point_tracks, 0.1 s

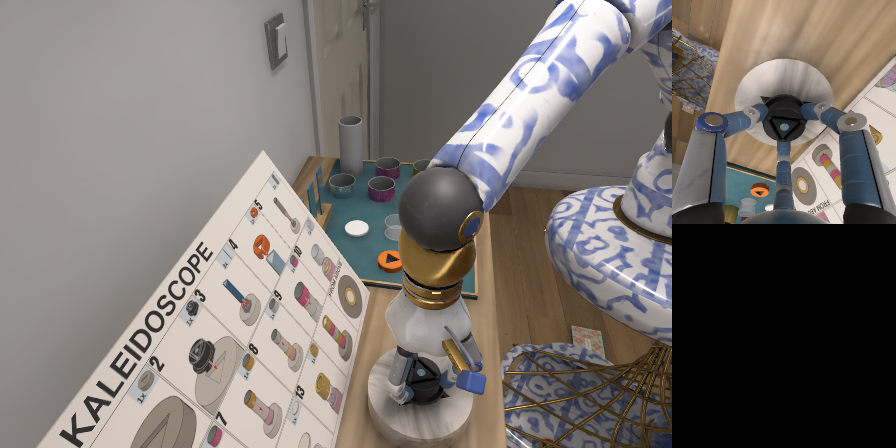R 106 186 534, 5 80 60, -97 -10 22, 43, tips 0 -29 146, 25 15 146, -26 15 146. Base. Camera 1364, -5 -79 -61
0: (427.8, 307.7, 0.462)
1: (446.1, 377.6, 0.527)
2: (395.1, 368.5, 0.541)
3: (0.000, -0.029, 0.146)
4: (0.025, 0.015, 0.146)
5: (-0.026, 0.015, 0.146)
base: (0.000, 0.000, 0.000)

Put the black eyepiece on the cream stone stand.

0: (427.3, 311.8, 0.466)
1: (439.5, 379.6, 0.533)
2: (400.7, 372.6, 0.543)
3: (0.000, -0.016, 0.142)
4: (0.009, 0.006, 0.140)
5: (-0.010, 0.005, 0.139)
